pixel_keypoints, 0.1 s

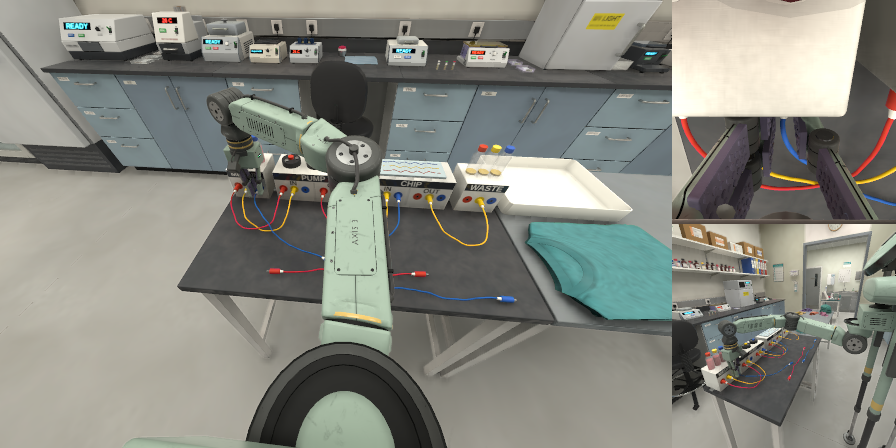R -252 -110 712, 0 68 74, 100 7 -7, 13. Base. Head 5 47. Camera 509, 0 -68 -73

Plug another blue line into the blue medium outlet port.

R408396499413446499427448497
